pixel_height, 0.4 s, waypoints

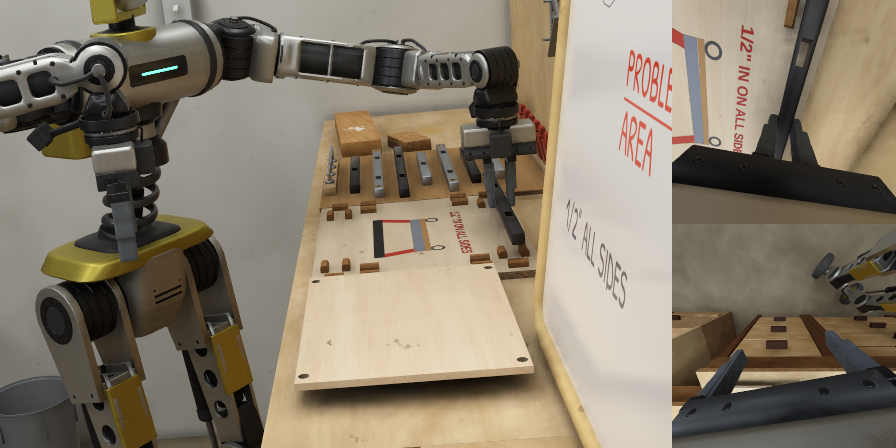R -287 335 1160, 0 100 0, -20 0 98, 110. L 222 435 1529, 1 100 0, 100 -1 -3, 19. Base. Camera 492, -3 28 96, 100 10 0

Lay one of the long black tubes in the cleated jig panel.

R127236158 L500203053500500500482 B500500500
